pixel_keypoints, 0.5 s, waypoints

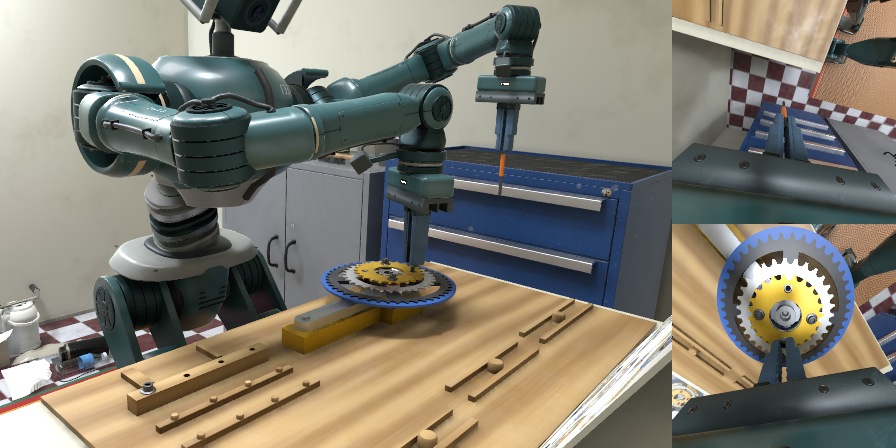R 113 44 820, -3 97 23, -35 -23 91, 8. L 309 -147 1046, -4 97 23, -76 -18 62, 4. Base. Camera 321, 4 -97 -23

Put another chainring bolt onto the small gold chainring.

R582429502579554506573549498 L673279500661378498671380502 B500500500
